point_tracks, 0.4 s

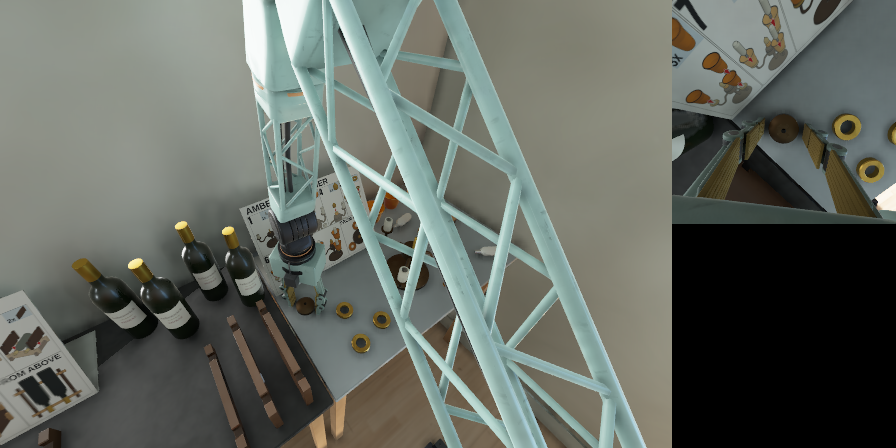R -93 238 841, 0 72 69, 96 20 -21, 76. Base. Camera 780, 0 -72 -69
0: (300.7, 278.2, 0.758)
1: (289.6, 297.3, 0.851)
2: (319.2, 305.5, 0.831)
base: (0.000, 0.000, 0.000)

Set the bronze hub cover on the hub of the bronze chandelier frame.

0: (300.7, 278.2, 0.758)
1: (292.8, 298.3, 0.848)
2: (315.8, 304.3, 0.833)
